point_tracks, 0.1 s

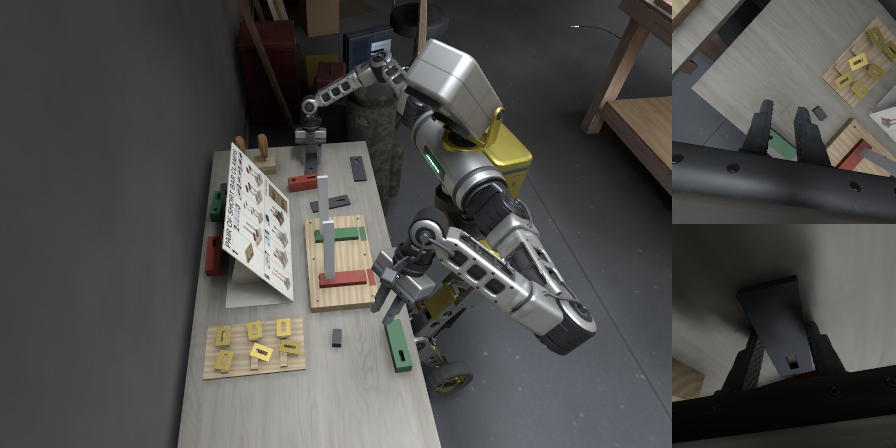R -92 -238 1694, 0 89 47, 100 2 -2, 45. L 92 175 888, -33 80 50, -60 -59 54, 24. Base. Camera 1102, -1 -68 -74
0: (309.7, 128.5, 1.638)
1: (301.8, 159.7, 1.695)
2: (319.1, 159.9, 1.693)
10: (406.8, 265.7, 0.828)
11: (374.5, 303.8, 0.900)
12: (389.0, 319.3, 0.876)
base: (0.000, 0.000, 0.000)

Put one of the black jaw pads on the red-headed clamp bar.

0: (309.6, 122.9, 1.617)
1: (302.7, 154.7, 1.674)
2: (317.5, 155.0, 1.672)
10: (407.1, 265.7, 0.828)
11: (374.7, 303.9, 0.900)
12: (389.3, 319.4, 0.876)
